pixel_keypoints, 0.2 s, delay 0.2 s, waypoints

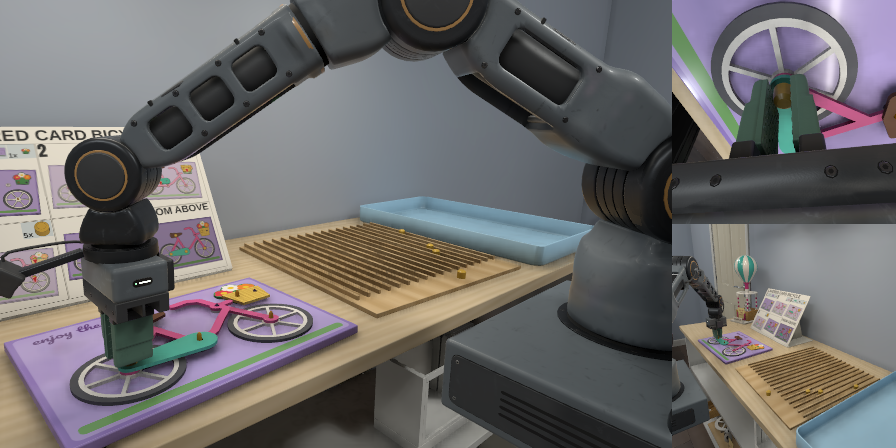R -223 132 496, -4 97 22, -70 -18 69, 14. Base. Camera 291, 2 -97 -23

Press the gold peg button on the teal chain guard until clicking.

R283521495301694489284671503 B500500500
